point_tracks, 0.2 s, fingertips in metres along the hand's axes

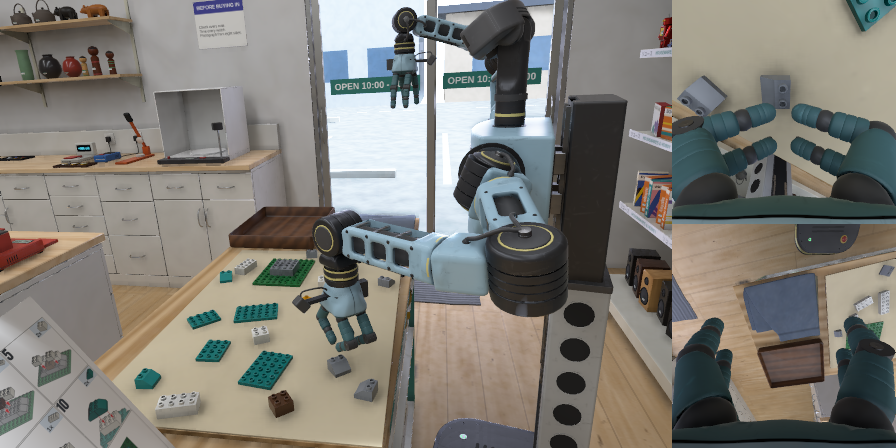R 205 -362 1356, 6 95 31, -39 31 -87, 112, tips 19 -66 131, 19 66 131, -19 66 131, -19 -66 131. L 17 224 828, 6 95 31, -47 -25 85, 12, tips 19 14 109, 19 -14 109, -19 -14 109, -19 14 110. Base. Camera 518, -6 -95 -31
0: (403.7, 58.0, 1.319)
1: (409.7, 99.3, 1.413)
2: (398.3, 102.7, 1.299)
3 thumb: (0.019, -0.066, 0.131)
4 index: (0.019, 0.066, 0.131)
5 middle: (-0.019, 0.066, 0.131)
6 ring: (-0.019, -0.066, 0.131)
10: (341.0, 286.6, 0.790)
11: (340.4, 342.6, 0.841)
12: (349.0, 350.9, 0.814)
13 thumb: (0.019, 0.014, 0.109)
14 index: (0.019, -0.014, 0.109)
15 middle: (-0.019, -0.014, 0.109)
16 ring: (-0.019, 0.014, 0.110)
base: (0.000, 0.000, 0.000)

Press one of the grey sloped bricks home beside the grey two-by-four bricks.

0: (403.8, 57.9, 1.319)
1: (409.8, 99.3, 1.413)
2: (398.4, 102.6, 1.299)
10: (341.0, 292.9, 0.793)
11: (340.4, 348.3, 0.844)
12: (349.0, 356.8, 0.817)
13 thumb: (0.019, 0.013, 0.109)
14 index: (0.019, -0.015, 0.110)
15 middle: (-0.019, -0.015, 0.110)
16 ring: (-0.019, 0.015, 0.110)
